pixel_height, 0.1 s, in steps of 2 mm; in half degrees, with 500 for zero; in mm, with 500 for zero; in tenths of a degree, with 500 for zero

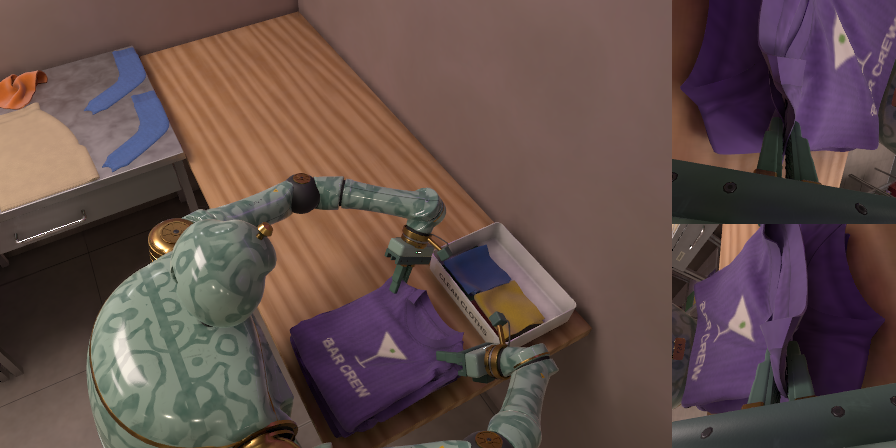R 203 1103 544, -68 60 41, 73 50 47, 8. L 110 1095 718, -32 80 -51, -75 -54 -37, 5. Base. Camera 1984, -3 77 64, 100 3 0

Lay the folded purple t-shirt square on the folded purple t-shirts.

R444354438499500503500 L397286442498500503498 B500500500
